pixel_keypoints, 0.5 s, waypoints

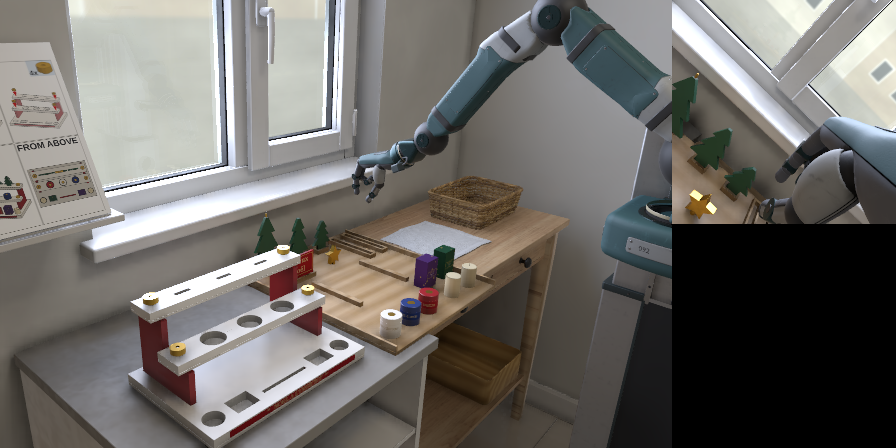R 67 -75 1448, -25 82 51, -71 -52 47, 12, tips 15 27 125, 15 66 126, 6 44 74. Base. Camera 1439, 3 -94 -35

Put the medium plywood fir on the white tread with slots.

R540389500532459499520447502t500500500i500501500m500500500 B589500499
